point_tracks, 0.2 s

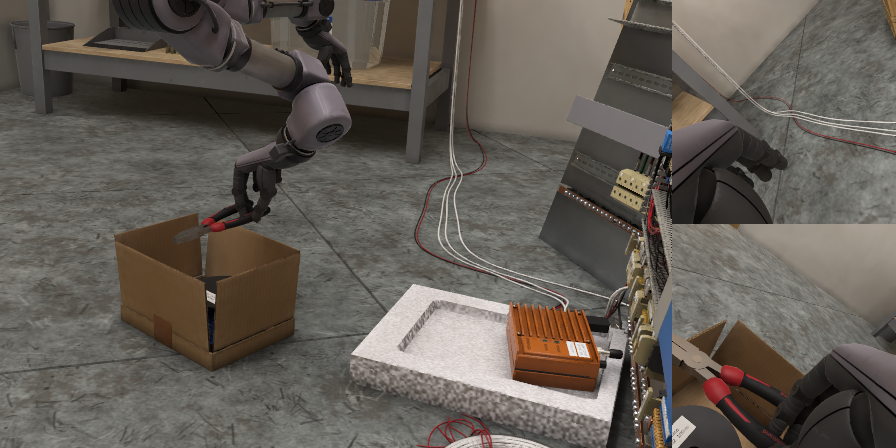R -138 -19 1327, -14 91 40, -78 -35 52, 6, tips 16 38 124, 22 59 126, 5 59 124, -12 43 55, -28 40 50. L -14 -332 1907, -5 94 34, -67 22 -71, 96, tips 15 12 123, 26 -105 124, 5 -106 125, -16 -106 122, -40 -102 103. Base. Camera 662, 5 -94 -34
0: (258.8, 142.9, 1.279)
1: (257.5, 214.2, 1.320)
2: (245.9, 208.9, 1.334)
3: (0.016, 0.038, 0.124)
4: (0.022, 0.059, 0.126)
5: (0.005, 0.059, 0.124)
6: (-0.012, 0.043, 0.055)
7: (-0.028, 0.040, 0.050)
10: (331.5, 31.7, 1.866)
11: (312.2, 85.6, 1.866)
12: (345.1, 80.9, 1.948)
13: (0.015, 0.012, 0.123)
14: (0.026, -0.105, 0.124)
15: (0.005, -0.106, 0.125)
16: (-0.016, -0.106, 0.122)
17: (-0.040, -0.102, 0.103)
base: (0.000, 0.000, 0.000)

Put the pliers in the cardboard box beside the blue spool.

0: (258.2, 142.6, 1.278)
1: (255.2, 213.4, 1.321)
2: (246.4, 209.2, 1.331)
3: (0.022, 0.075, 0.103)
4: (0.020, 0.033, 0.114)
5: (0.005, 0.042, 0.115)
10: (331.1, 31.9, 1.866)
11: (311.6, 85.8, 1.865)
12: (344.6, 81.2, 1.947)
base: (-0.012, 0.025, 0.118)
